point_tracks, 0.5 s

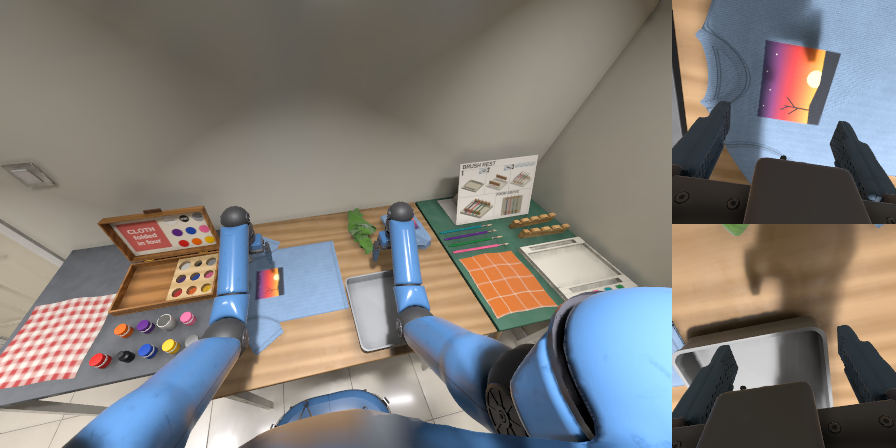R 199 119 857, 0 68 74, 98 -13 12, 94. L -294 136 819, 0 68 74, 98 -13 12, 94. Base. Camera 845, 0 -68 -74
0: (393.1, 233.9, 0.769)
1: (372.7, 256.3, 0.850)
2: (401.2, 251.8, 0.864)
10: (244.9, 239.7, 0.730)
11: (270.5, 257.7, 0.826)
12: (238.5, 262.5, 0.812)
base: (0.000, 0.000, 0.000)

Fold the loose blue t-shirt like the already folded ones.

0: (393.1, 234.1, 0.768)
1: (372.8, 256.4, 0.849)
2: (401.2, 251.9, 0.863)
10: (244.7, 239.9, 0.729)
11: (270.4, 257.9, 0.824)
12: (238.3, 262.7, 0.811)
base: (0.038, -0.024, 0.010)
